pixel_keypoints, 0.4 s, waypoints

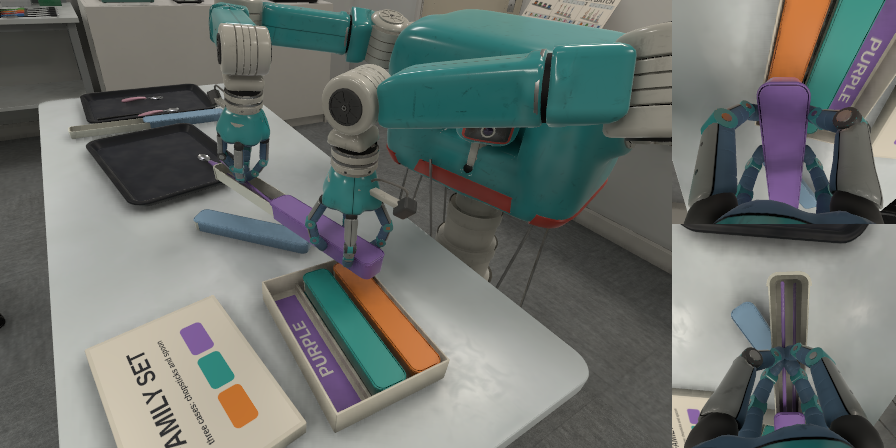R -165 -89 726, -15 76 63, 99 13 7, 1, tips 0 -6 123, 7 0 123, 0 8 123, -8 0 123. L 17 30 596, -5 82 58, -1 58 -82, 56, tips 0 34 122, 35 0 122, 0 -35 123, -35 0 122. Base. Camera 455, 6 -82 -57

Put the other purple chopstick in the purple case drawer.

R407330500393421499421427501t500483500i516500500m500516500r485500500 L516420499511549511510510490t500475489i463502482m501537482r538502481 B500500500
